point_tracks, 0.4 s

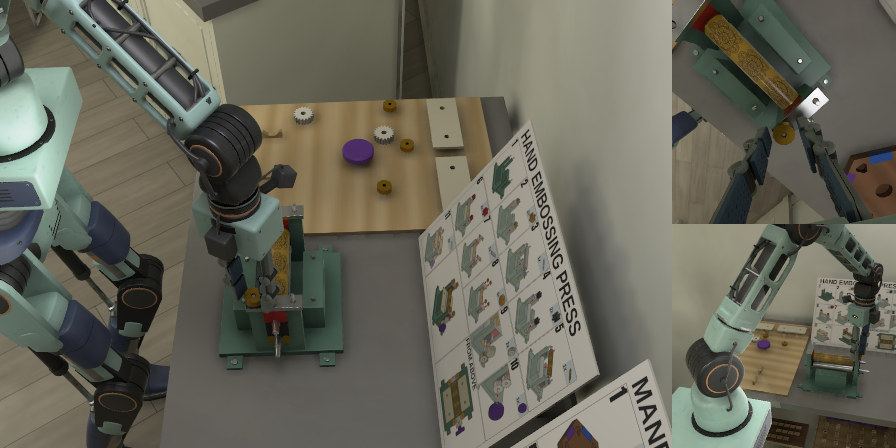R -115 93 1101, 4 66 75, 88 34 -34, 36. Base. Camera 1046, -3 -65 -76
0: (240.7, 234.0, 1.011)
1: (234.7, 282.5, 1.111)
2: (269.0, 297.4, 1.092)
base: (0.000, 0.000, 0.000)

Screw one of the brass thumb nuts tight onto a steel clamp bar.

0: (241.1, 234.3, 1.011)
1: (233.1, 297.9, 1.094)
2: (270.6, 282.2, 1.109)
